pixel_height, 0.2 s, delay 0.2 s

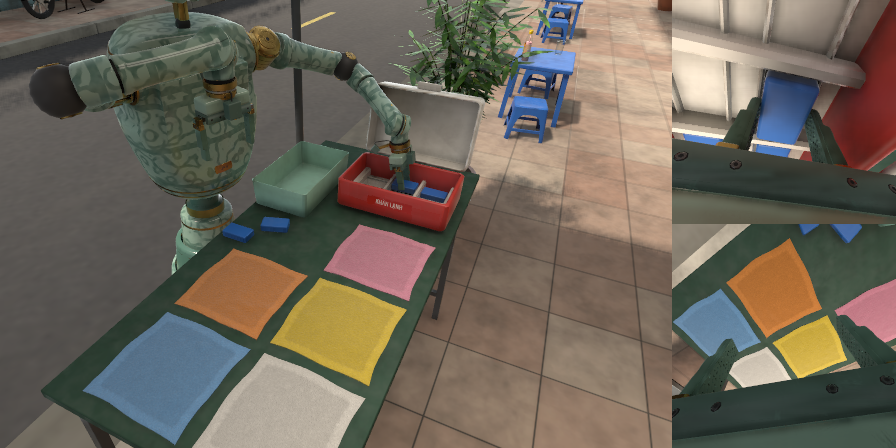R -233 462 930, 0 100 0, 69 0 73, 110. L 251 801 1355, 19 98 -9, 43 0 90, 50. Base. Camera 854, 1 59 81, 100 -2 0

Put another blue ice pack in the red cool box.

R228145392 L403184042500500500494 B500500500
